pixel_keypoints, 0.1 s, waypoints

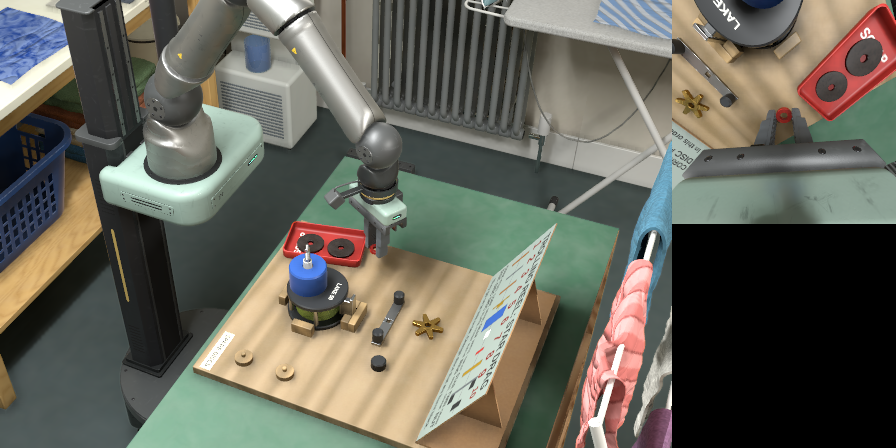R 73 39 1655, 1 76 65, -56 -53 63, 22. Camera 1190, -1 -76 -65

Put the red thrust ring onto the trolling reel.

R502429443509519447497502446
